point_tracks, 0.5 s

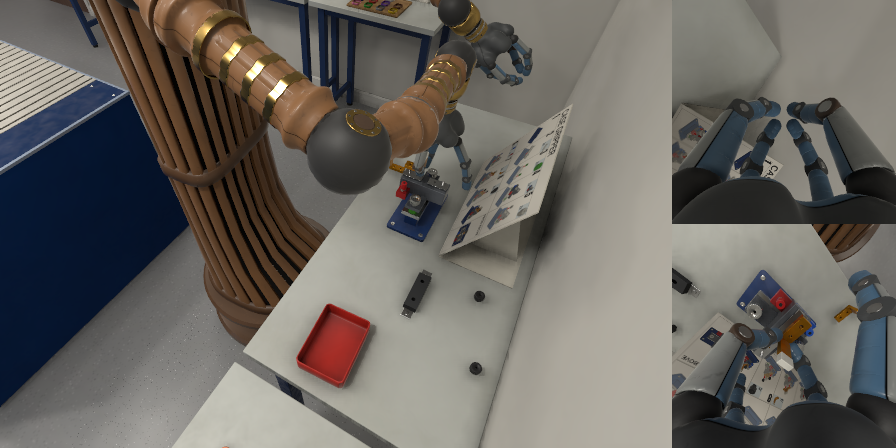R 223 -146 993, -4 61 79, 51 -66 54, 14, tips 0 -16 178, 116 0 177, 0 17 178, -116 0 177. L 532 -438 1135, 79 44 42, 32 -89 34, 19, tips 0 19 179, 20 0 179, 0 -19 179, -19 0 179. Base. Camera 845, 0 -63 -78
0: (433.9, 127.7, 0.899)
1: (419.9, 169.5, 0.984)
2: (425.0, 161.8, 1.002)
3: (0.000, -0.016, 0.178)
4: (0.116, 0.000, 0.177)
5: (0.000, 0.017, 0.178)
6: (-0.116, 0.000, 0.177)
10: (491.7, 46.8, 1.085)
11: (518.5, 67.8, 1.142)
12: (516.3, 78.0, 1.129)
13: (0.000, 0.019, 0.179)
14: (0.020, 0.000, 0.179)
15: (0.000, -0.019, 0.179)
16: (-0.019, 0.000, 0.179)
base: (0.000, 0.000, 0.000)

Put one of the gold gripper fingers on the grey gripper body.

0: (434.2, 128.4, 0.901)
1: (421.5, 168.7, 0.989)
2: (424.5, 164.1, 1.000)
3: (0.000, 0.003, 0.167)
4: (0.115, 0.000, 0.177)
5: (0.000, -0.011, 0.161)
10: (491.6, 46.8, 1.085)
11: (518.4, 67.8, 1.142)
12: (516.3, 78.0, 1.128)
13: (0.000, 0.020, 0.179)
14: (0.020, 0.001, 0.179)
15: (0.000, -0.020, 0.179)
